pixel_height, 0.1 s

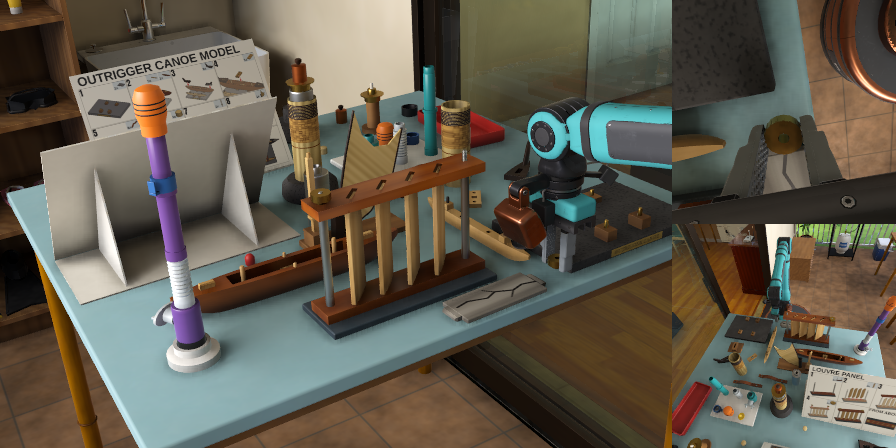R 309 684 1222, 0 100 0, 51 0 -86, 29. Camera 724, -3 44 90, 100 7 0

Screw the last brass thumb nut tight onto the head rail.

R551219109500472500472
